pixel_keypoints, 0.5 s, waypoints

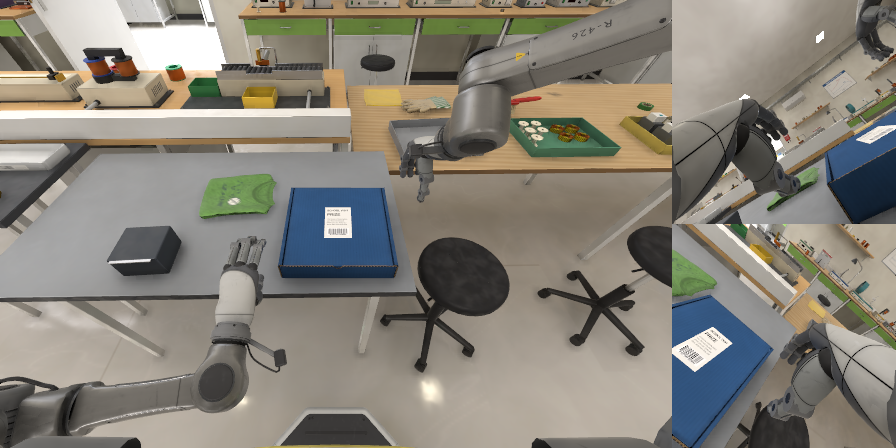R 178 -93 613, -1 66 75, -14 -75 65, 69, tips 12 8 134, 25 94 135, 6 93 135, -12 94 132. L -166 83 576, 0 -33 95, 0 95 33, 69, tips 12 -8 134, 25 -93 136, 7 -93 135, -11 -94 132. Base. Head 0 49. Camera 625, 0 -66 -75

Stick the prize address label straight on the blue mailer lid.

done
